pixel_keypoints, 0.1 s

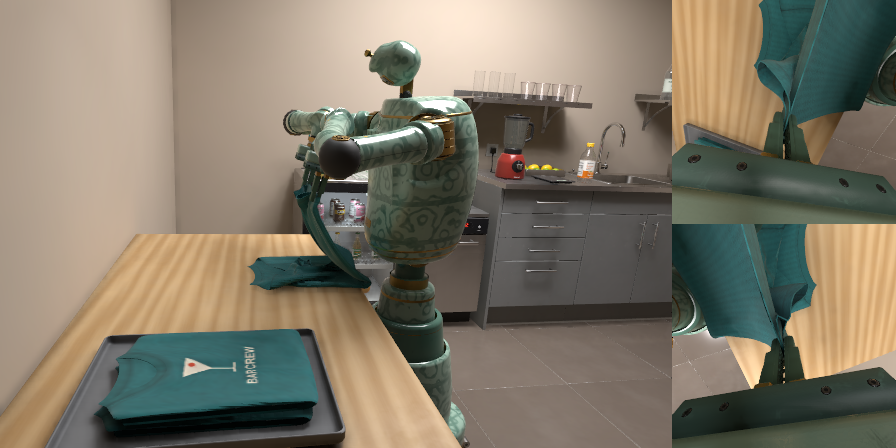R -95 -121 1574, -29 94 18, -94 -24 -24, 4. L -57 -72 1377, -30 94 18, 94 25 25, 5. Base. Camera 523, 5 -97 -24

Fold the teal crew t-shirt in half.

R480387500472442499468440501 L491398500482460499476458501 B503500500
